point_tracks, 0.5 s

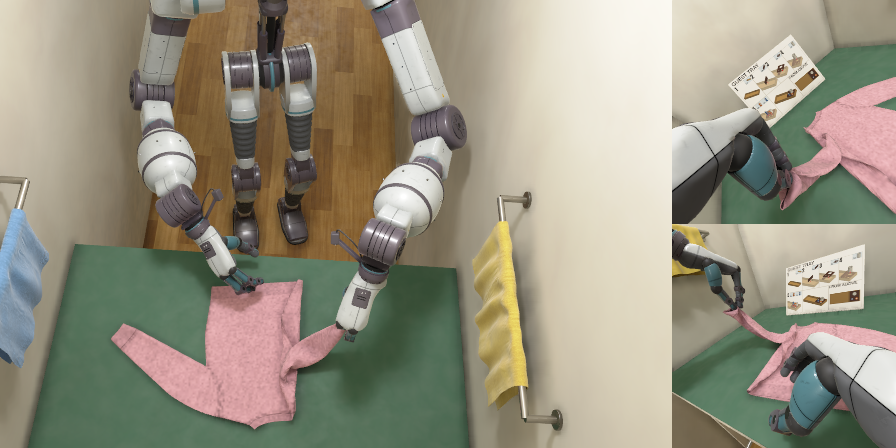R -211 111 1627, 63 27 73, 13 89 -45, 60, tips 21 18 153, 30 98 155, 6 98 154. L 23 231 1456, -11 46 88, 24 -85 47, 0, tips 20 -42 152, 26 -59 154, 7 -57 153. Base. Camera 2385, 11 -45 -88
0: (217.8, 255.0, 1.539)
1: (252.0, 252.1, 1.644)
2: (254.3, 280.3, 1.609)
3: (0.021, 0.018, 0.153)
4: (0.030, 0.098, 0.155)
5: (0.006, 0.098, 0.154)
10: (352.0, 305.3, 1.350)
11: (346.0, 319.1, 1.460)
12: (343.9, 327.1, 1.451)
13: (0.020, -0.042, 0.152)
14: (0.026, -0.059, 0.154)
15: (0.007, -0.057, 0.153)
base: (0.000, 0.000, 0.000)

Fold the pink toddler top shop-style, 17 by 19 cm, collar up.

0: (226.5, 255.2, 1.535)
1: (258.2, 256.3, 1.641)
2: (259.5, 280.0, 1.612)
3: (0.021, 0.027, 0.153)
4: (0.030, 0.090, 0.155)
5: (0.006, 0.090, 0.154)
10: (352.0, 305.2, 1.350)
11: (346.1, 318.9, 1.461)
12: (344.0, 327.0, 1.451)
13: (0.024, -0.066, 0.144)
14: (0.029, -0.043, 0.146)
15: (0.007, -0.052, 0.150)
